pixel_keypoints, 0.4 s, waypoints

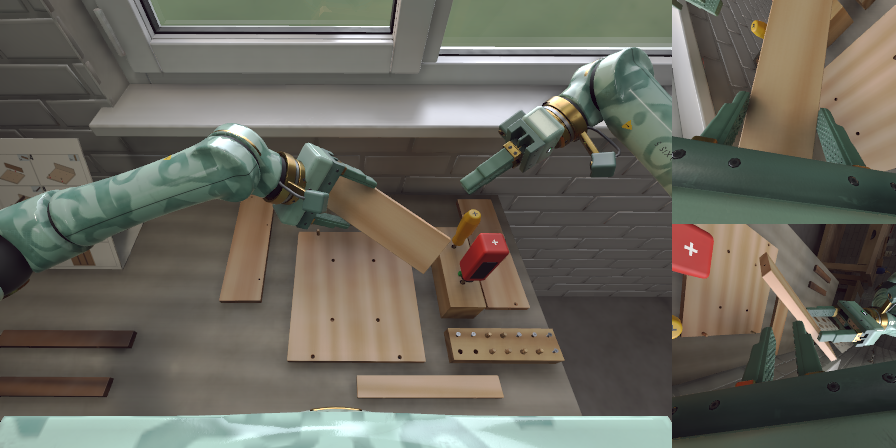R 209 -62 479, -75 58 32, -44 -8 -89, 20. L 30 -35 505, 74 18 64, -51 78 36, 72. Base. Head 0 55. Camera 663, 0 -57 -82

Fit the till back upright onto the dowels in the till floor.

R618314518570417522569419520 L456437499504497495530436502 B500500500 E500500
